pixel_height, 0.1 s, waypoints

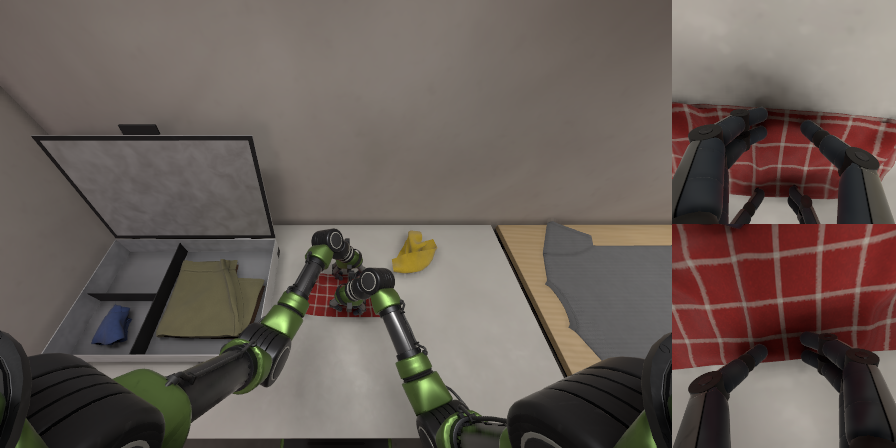R 40 862 304, 0 100 0, 100 0 -3, 36, tips 0 -27 145, 12 26 146, -12 26 147. L 44 860 429, 0 100 1, 100 0 -3, 36, tips 0 27 146, 12 -26 147, -12 -26 146. Base. Head 0 52. Camera 882, 0 79 62, 100 0 0

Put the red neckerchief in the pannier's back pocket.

R347308020500500500499t500500500i500500500m500500500 L347274021500500500501t500500500i500500500m500500500 B500499500
